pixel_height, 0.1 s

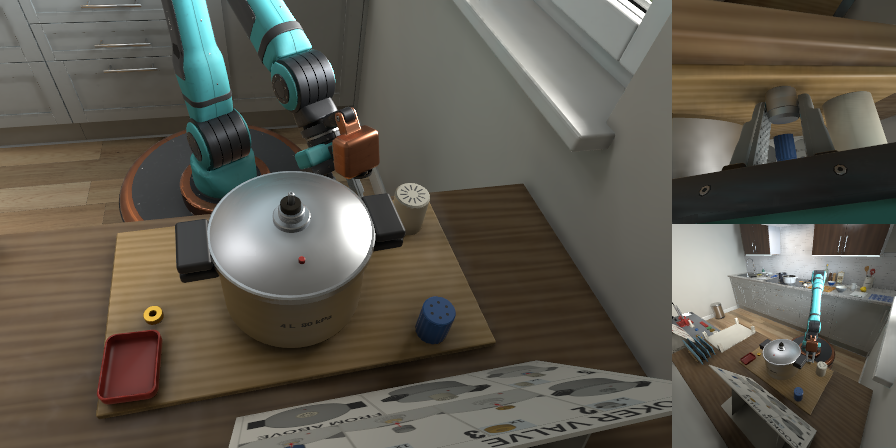R 61 581 548, 40 73 -55, 81 0 59, 27. Camera 614, 4 75 66, 100 -6 0

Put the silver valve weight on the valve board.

R351207031500500500521
